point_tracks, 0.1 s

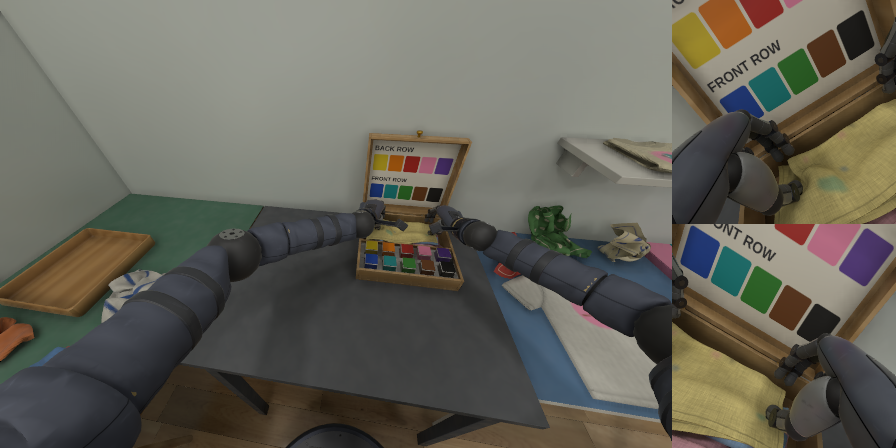R 323 6 775, -13 38 92, 8 -92 39, 30, tips 15 24 124, 24 70 125, 6 69 125, -10 40 66, -22 39 59. L 152 -11 792, 27 42 87, -21 90 -37, 30, tips 15 -24 125, 24 -69 125, 6 -69 125, -10 -40 66, -21 -39 60. Base. Head 5 42. Camera 1369, 0 -74 -67
0: (450.2, 209.7, 0.665)
1: (429.7, 231.7, 0.765)
2: (428.5, 218.2, 0.785)
3: (0.015, 0.024, 0.124)
4: (0.024, 0.070, 0.125)
5: (0.006, 0.069, 0.125)
6: (-0.010, 0.040, 0.066)
7: (-0.022, 0.039, 0.059)
10: (374.4, 202.9, 0.688)
11: (377.4, 226.4, 0.783)
12: (379.3, 213.7, 0.801)
13: (0.015, -0.024, 0.125)
14: (0.024, -0.069, 0.125)
15: (0.006, -0.069, 0.125)
16: (-0.010, -0.040, 0.066)
17: (-0.021, -0.039, 0.060)
base: (0.000, 0.000, 0.000)
head: (0.088, 0.731)

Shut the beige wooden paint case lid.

0: (450.5, 209.4, 0.663)
1: (430.0, 231.5, 0.763)
2: (428.8, 218.0, 0.783)
3: (0.015, 0.023, 0.124)
5: (0.006, 0.070, 0.125)
10: (374.5, 202.9, 0.687)
11: (377.5, 226.4, 0.782)
12: (379.4, 213.7, 0.800)
15: (0.006, -0.070, 0.126)
head: (0.090, 0.732)
